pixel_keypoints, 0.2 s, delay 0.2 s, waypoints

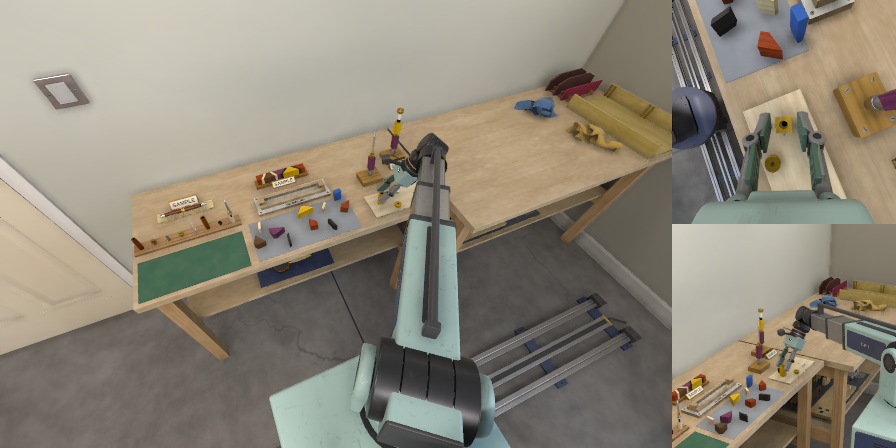R 163 -108 1065, -56 52 64, -4 -79 61, 34. Camera 838, 0 -61 -80

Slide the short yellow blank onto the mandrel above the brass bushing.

R569420500546458507544448494
